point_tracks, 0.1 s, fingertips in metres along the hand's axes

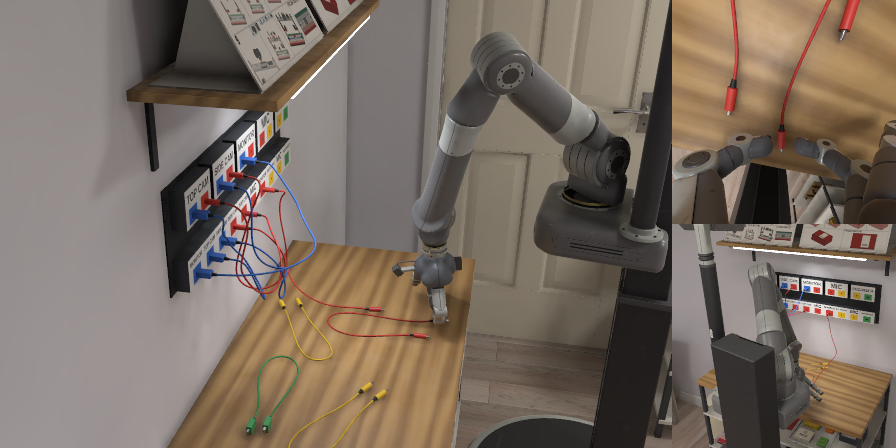R 246 218 1993, 7 87 49, -7 -49 87, 24, tips 0 -25 158, 30 125 157, 0 22 160, -30 125 157. Base. Camera 1852, 1 -91 -42
0: (433.8, 270.5, 1.934)
1: (436.0, 316.4, 1.974)
2: (432.8, 306.0, 2.012)
3 thumb: (0.000, -0.025, 0.158)
4 index: (0.030, 0.125, 0.157)
5 middle: (0.000, 0.022, 0.160)
6 ring: (-0.030, 0.125, 0.157)
base: (0.000, 0.000, 0.000)

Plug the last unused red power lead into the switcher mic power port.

0: (433.4, 276.3, 1.940)
1: (435.6, 322.0, 1.980)
2: (432.4, 311.5, 2.018)
4 index: (0.030, 0.125, 0.158)
